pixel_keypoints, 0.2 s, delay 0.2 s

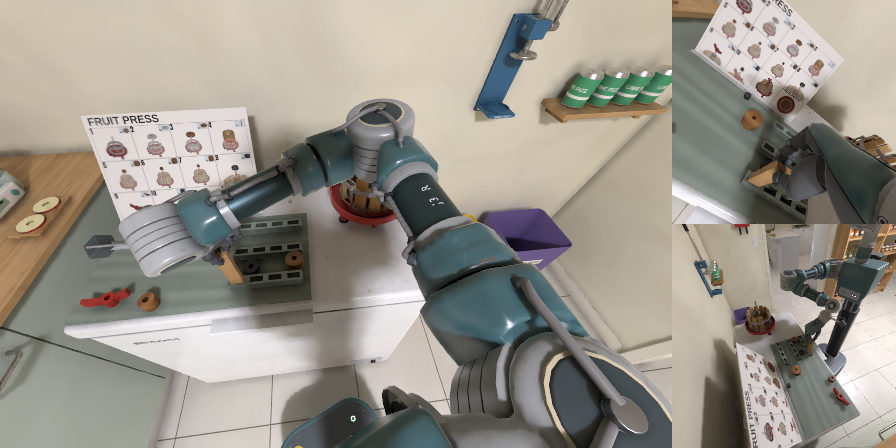R -241 64 529, 0 64 77, -12 -77 63, 7, tips 15 34 124, 24 56 127, 7 56 125, -10 40 62, -21 38 55. Base. Camera 595, 0 -63 -77

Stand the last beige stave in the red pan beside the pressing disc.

R351466430378535446380523439t502518494i498490497m499491496r500500500l501500500 B500500500
